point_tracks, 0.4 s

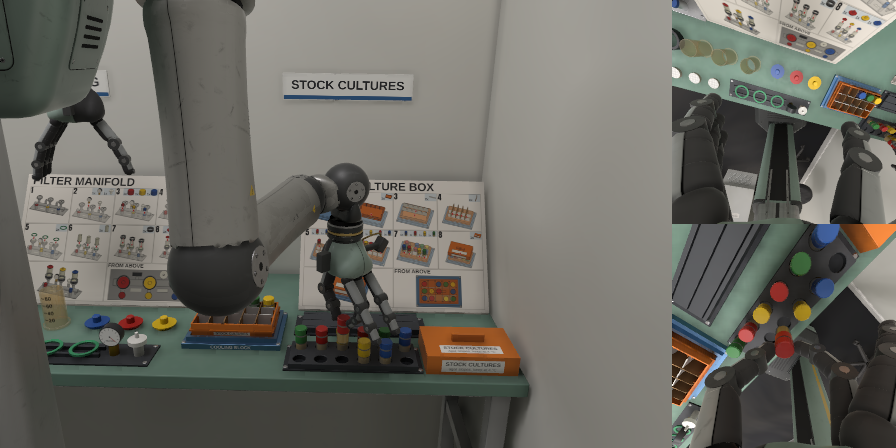R 13 161 867, -1 95 32, 68 24 -69, 17, tips 0 -18 145, 23 98 133, 0 17 147, -23 98 133. L -465 -105 915, -1 95 31, 98 -5 18, 126, tips 0 76 145, 23 -74 147, 0 -74 147, -23 -74 147. Base. Camera 529, 1 -95 -32
0: (343.7, 251.2, 0.828)
1: (335.2, 310.8, 0.879)
2: (349.8, 318.6, 0.854)
3: (0.000, -0.018, 0.145)
4: (0.023, 0.098, 0.133)
5: (0.000, 0.017, 0.147)
6: (-0.023, 0.098, 0.133)
10: (74.3, 100.2, 0.877)
11: (125.9, 165.6, 0.928)
12: (41.2, 167.7, 0.901)
13: (0.000, 0.076, 0.145)
14: (0.023, -0.074, 0.147)
15: (0.000, -0.074, 0.147)
16: (-0.023, -0.074, 0.147)
base: (0.000, 0.000, 0.000)

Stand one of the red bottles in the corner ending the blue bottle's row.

0: (317.5, 231.4, 0.843)
1: (313.0, 292.6, 0.888)
2: (321.1, 296.9, 0.873)
3: (0.000, -0.011, 0.143)
4: (0.023, 0.089, 0.140)
5: (0.000, 0.007, 0.144)
6: (-0.023, 0.089, 0.140)
10: (74.4, 100.1, 0.877)
11: (126.0, 165.6, 0.928)
12: (41.3, 167.7, 0.901)
